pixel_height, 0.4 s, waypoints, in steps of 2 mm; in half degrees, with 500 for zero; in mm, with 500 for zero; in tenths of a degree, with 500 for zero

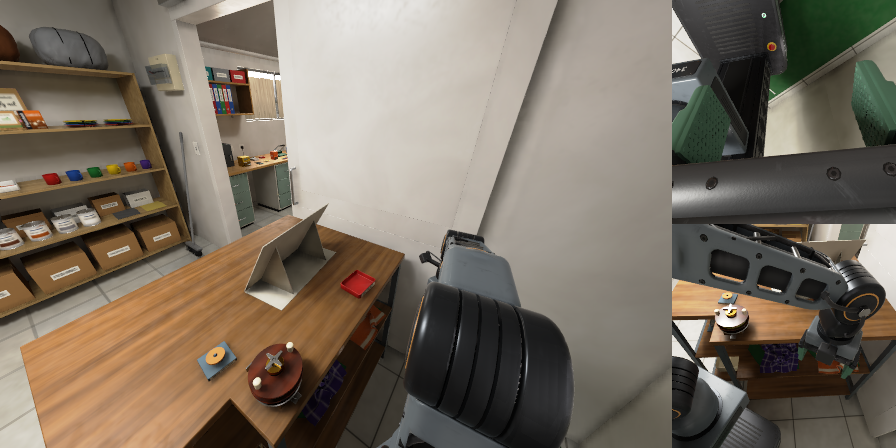R 272 456 402, 0 100 0, 90 0 44, 94. Base. Camera 1511, 0 46 89, 100 -1 0

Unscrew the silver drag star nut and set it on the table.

R399300527501553499470 B500500500
